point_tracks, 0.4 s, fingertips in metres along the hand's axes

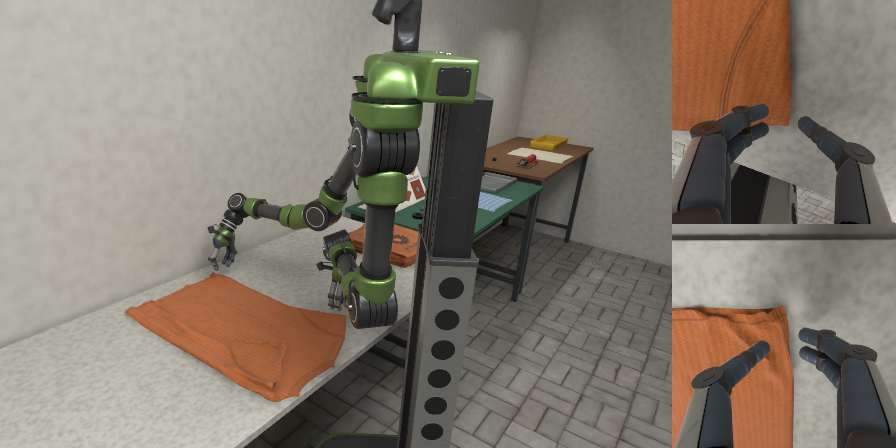R -426 149 1814, -19 89 43, 54 -27 80, 32, tips 0 -24 145, 12 24 146, -12 24 147. L 9 254 1584, -10 95 30, 35 -25 90, 32, tips 0 24 146, 12 -25 146, -12 -24 146. Base. Camera 1670, 3 -93 -36
0: (223.3, 235.0, 1.762)
1: (215.3, 265.6, 1.793)
2: (225.4, 260.9, 1.834)
3 thumb: (0.000, -0.024, 0.145)
4 index: (0.012, 0.024, 0.146)
5 middle: (-0.012, 0.024, 0.147)
10: (341.5, 267.3, 1.548)
11: (340.5, 298.3, 1.608)
12: (335.1, 304.6, 1.561)
13 thumb: (0.000, 0.024, 0.146)
14 index: (0.012, -0.025, 0.146)
15 middle: (-0.012, -0.024, 0.146)
base: (0.000, 0.000, 0.000)

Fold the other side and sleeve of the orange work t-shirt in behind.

0: (223.9, 241.5, 1.781)
1: (216.0, 272.4, 1.806)
2: (227.1, 267.9, 1.849)
3 thumb: (0.000, -0.026, 0.145)
4 index: (0.012, 0.025, 0.147)
5 middle: (-0.012, 0.025, 0.147)
10: (341.9, 274.4, 1.563)
11: (340.9, 305.3, 1.620)
12: (335.2, 311.5, 1.573)
13 thumb: (0.000, 0.025, 0.145)
14 index: (0.012, -0.024, 0.146)
